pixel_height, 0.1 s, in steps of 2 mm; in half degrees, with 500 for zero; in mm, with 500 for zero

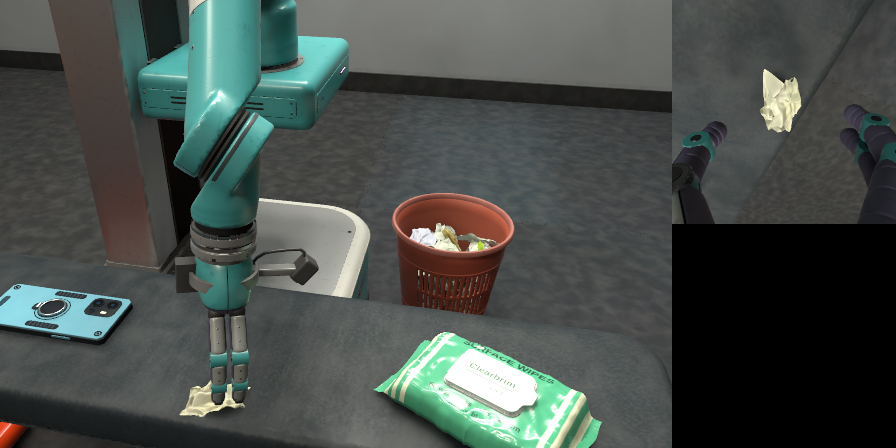R -114 425 455, -8 99 -8, 26 -6 -96, 83, tips 0 -49 122, 10 49 124, -10 48 123. Camera 876, 0 51 86, 100 0 0

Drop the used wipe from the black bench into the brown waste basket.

R220378212500500500485t500504500i500489500m500488500
